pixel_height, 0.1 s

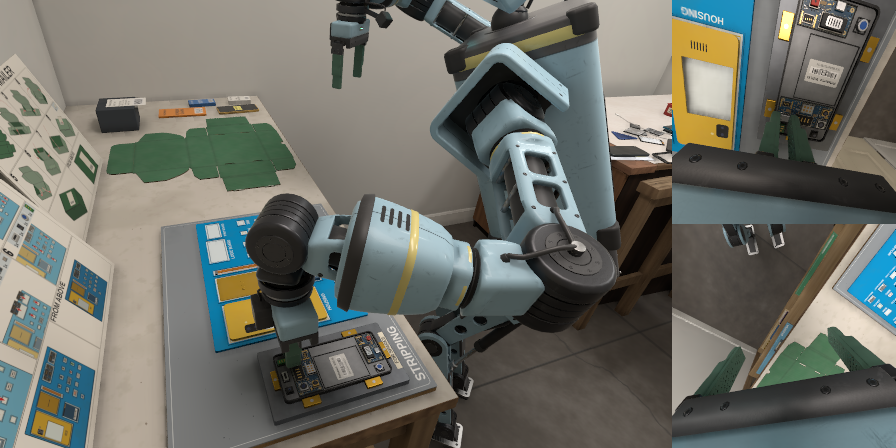R 41 247 986, 0 100 0, -42 0 -91, 110. L -39 477 377, 3 100 0, 35 -1 -94, 12. Base. Camera 518, 3 56 83, 100 -5 0

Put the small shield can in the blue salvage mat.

R347076271 L290339055500500500499 B500500500
